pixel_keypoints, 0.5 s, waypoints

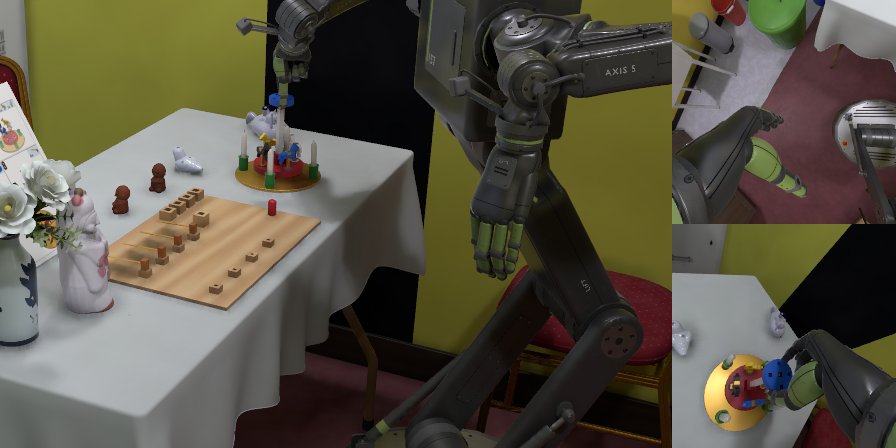R -112 -268 2342, -6 91 42, -9 -42 90, 31, tips 15 12 125, 15 72 125, 7 44 63, -10 43 56, -22 41 51. L 229 12 1493, 33 60 73, 58 -74 35, 96, tips 15 12 123, 21 -106 124, 4 -106 125, -13 -107 122, -28 -104 102. Base. Camera 1635, 6 -91 -41

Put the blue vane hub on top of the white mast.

R447232502445320505444312499t502527495i503474492m500500500r500500500l501499501 L649427500 B500500500
